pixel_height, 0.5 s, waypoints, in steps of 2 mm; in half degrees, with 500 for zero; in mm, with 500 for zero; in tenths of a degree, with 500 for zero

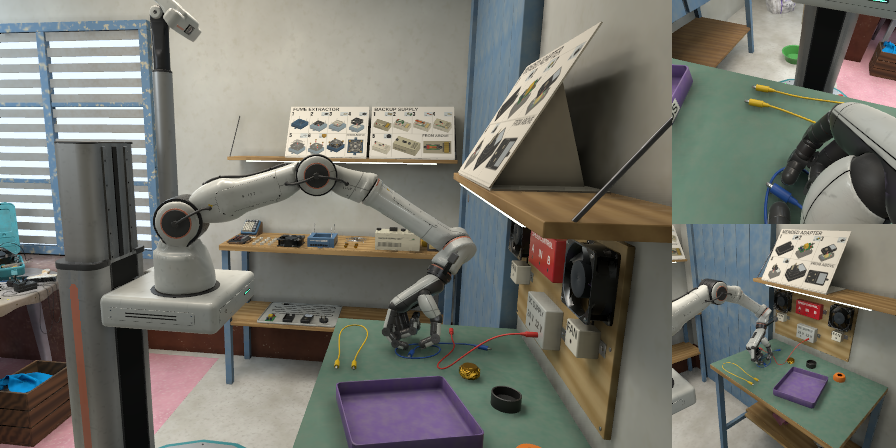R 199 503 1050, 6 88 -47, -97 16 18, 11, tips 25 44 155, 26 89 157, 9 62 96, -14 59 85, -31 57 77. Base. Camera 1297, 0 18 98, 100 -1 0

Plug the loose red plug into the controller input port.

R422332415t500500500i500501500m500500509r500498508l501499508 B500500500
